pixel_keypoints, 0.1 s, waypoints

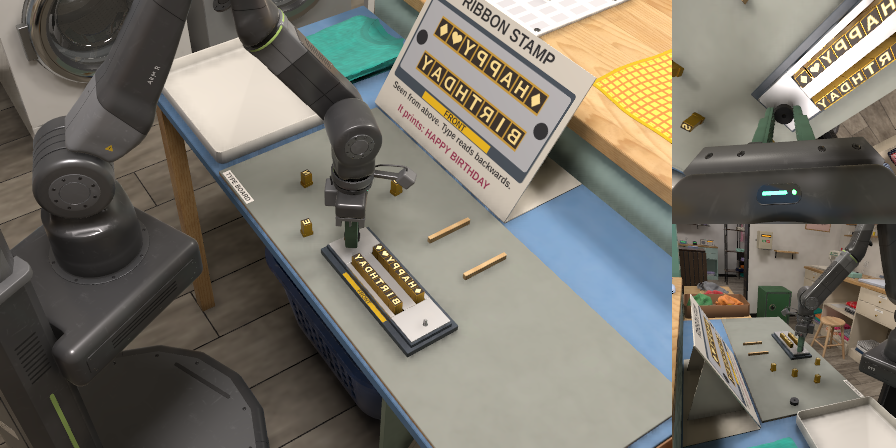R 28 16 1393, 1 69 72, -9 72 -69, 26. Base. Camera 1072, -1 -69 -72

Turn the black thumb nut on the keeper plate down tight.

R516436500518506493512517508 B500500500
